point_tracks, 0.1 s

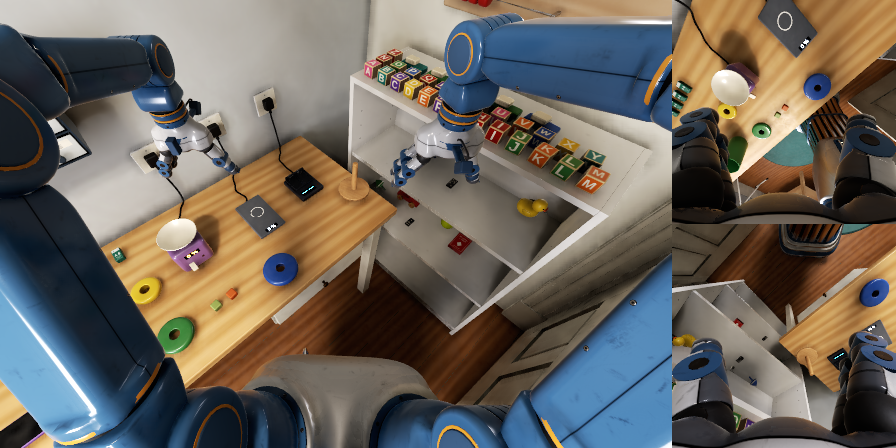R 188 -95 535, 1 57 82, -100 -3 4, 115, tips 0 -72 116, 15 70 117, -15 70 117. L -297 -126 616, 1 57 82, 100 3 -4, 115, tips 0 72 116, 15 -71 117, -15 -71 117. Camera 800, -1 -57 -82
0: (456.2, 117.0, 0.436)
1: (470.9, 173.6, 0.532)
2: (398.7, 171.9, 0.537)
3: (0.000, -0.072, 0.116)
4: (0.015, 0.070, 0.117)
5: (-0.015, 0.070, 0.117)
10: (171.3, 116.4, 0.517)
11: (228.7, 165.6, 0.613)
12: (167.9, 164.2, 0.618)
13: (0.000, 0.072, 0.116)
14: (0.015, -0.071, 0.117)
15: (-0.015, -0.071, 0.117)

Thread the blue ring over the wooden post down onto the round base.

0: (451.5, 129.3, 0.456)
1: (466.6, 181.7, 0.552)
2: (396.9, 180.0, 0.557)
10: (177.5, 126.6, 0.537)
11: (232.3, 172.7, 0.633)
12: (173.3, 171.3, 0.638)
